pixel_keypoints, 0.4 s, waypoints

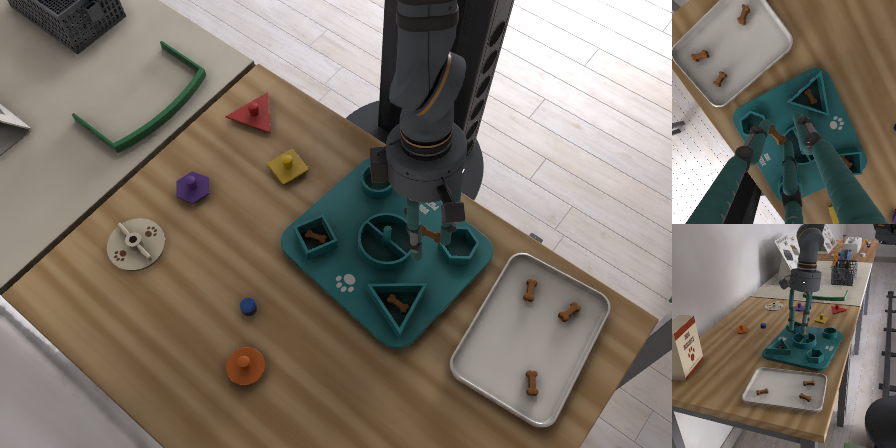R 131 20 986, 10 61 79, -50 71 -49, 42. Camera 996, -2 -47 -88

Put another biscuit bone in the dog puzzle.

R554432530556488526545502550
